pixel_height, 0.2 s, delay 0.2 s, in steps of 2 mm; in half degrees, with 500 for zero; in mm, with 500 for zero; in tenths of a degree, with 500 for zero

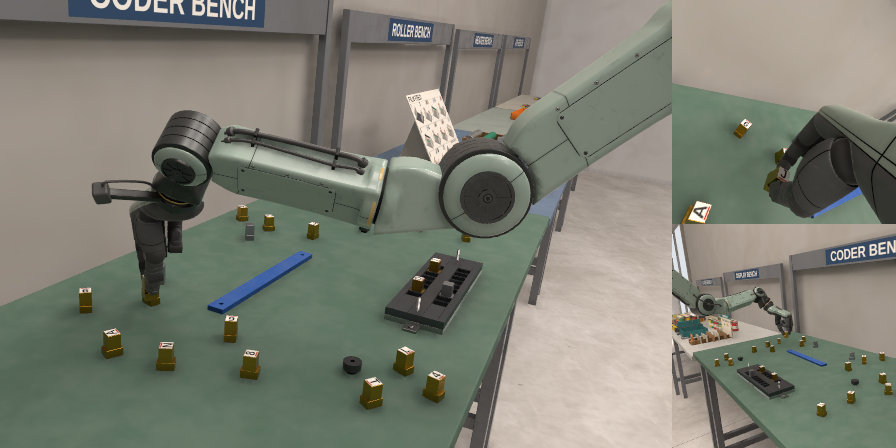R -235 380 842, -3 100 5, -42 -6 90, 2, tips 19 41 148, 21 73 150, 8 52 78, -14 49 71. Base. Camera 1323, 3 31 95, 100 -9 0

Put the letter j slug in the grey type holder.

R202269475501489499498t502512496i502488496m500501498r500501497
